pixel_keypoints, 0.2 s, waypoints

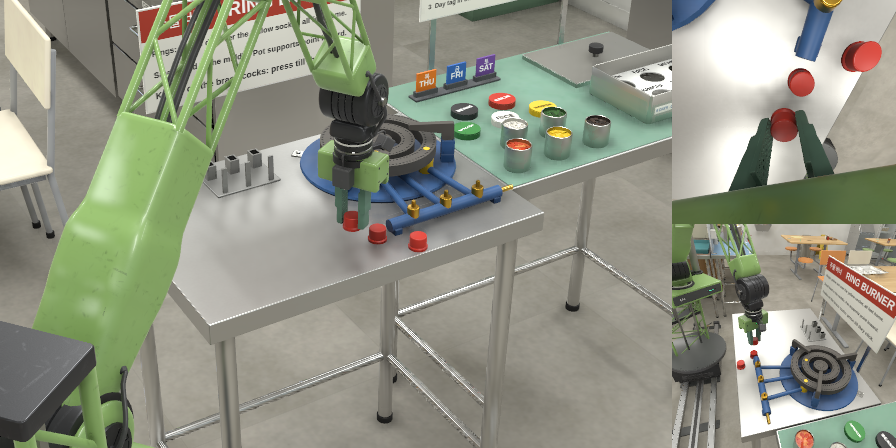R 29 0 1917, 0 85 52, 87 25 -41, 30. Base. Camera 1842, 0 -85 -52

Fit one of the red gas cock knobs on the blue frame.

R542382506535472503545476509 B500500500
